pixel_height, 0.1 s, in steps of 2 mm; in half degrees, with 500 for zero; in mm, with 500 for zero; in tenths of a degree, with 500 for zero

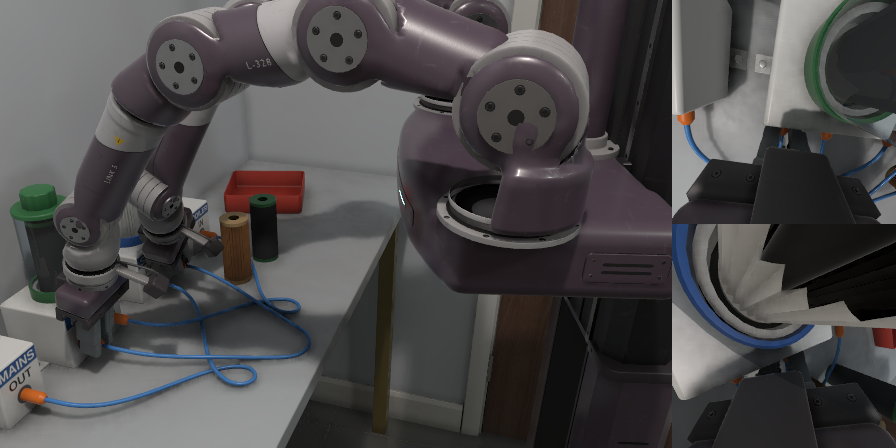R -275 545 954, -5 83 55, 25 -52 81, 16. L -342 545 727, -17 97 16, 30 -10 95, 16. Base. Camera 1382, 0 44 90, 100 0 0

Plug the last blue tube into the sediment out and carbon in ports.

R177262419500500500520 L095340419500500500520 B500500500
